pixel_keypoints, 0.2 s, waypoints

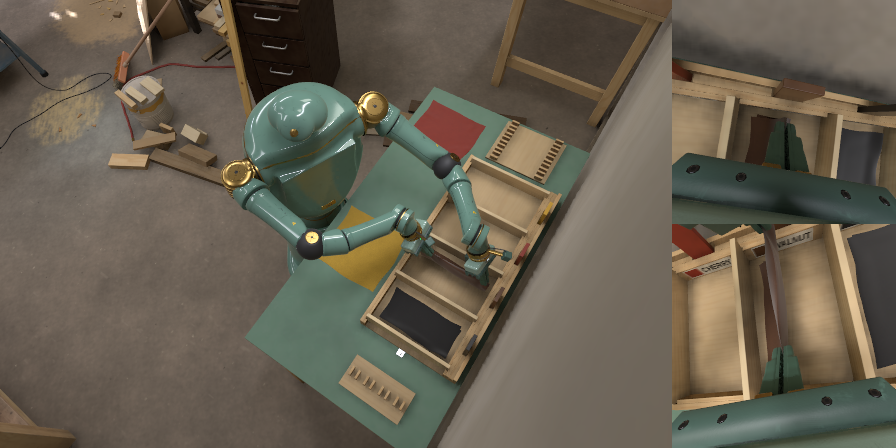R 313 93 1602, 55 53 65, -50 83 -25, 2. L 479 183 1538, 32 72 61, -63 64 -43, 2. Base. Camera 2396, -9 -45 -89

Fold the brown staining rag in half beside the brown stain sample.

R574517504592540504587551502 L638551503643590505645586502 B500500500
